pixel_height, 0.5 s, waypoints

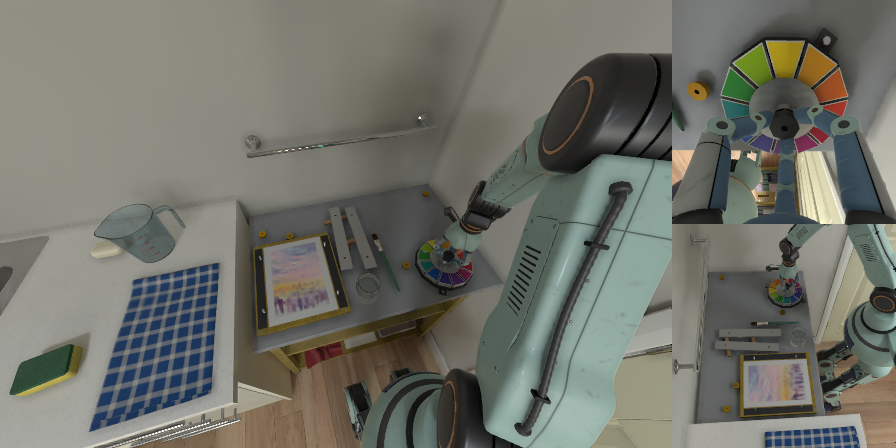R 360 636 388, 0 100 0, 97 0 -26, 27, tips 0 -21 146, 21 9 146, -15 13 145. Base. Camera 700, 0 78 63, 100 0 0

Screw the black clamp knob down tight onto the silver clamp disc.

R448254065500559500485t501518492i473493486m513476487 B500500500
